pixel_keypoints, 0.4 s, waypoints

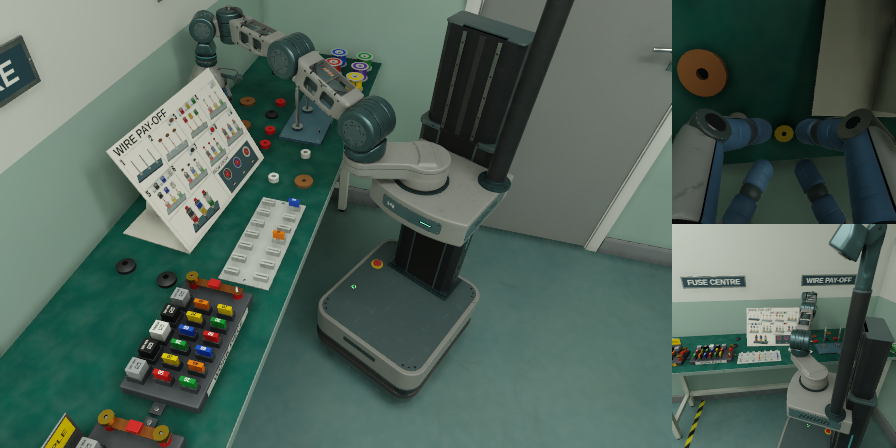R -386 -340 1440, -10 75 65, -87 25 -43, 38, tips 0 -29 158, 28 0 157, 0 28 157, -28 0 158. Base. Camera 869, 5 -71 -70

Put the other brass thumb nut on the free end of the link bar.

R368304527380354525361358526t500500500i500500500m500500500r500500500 B500500500
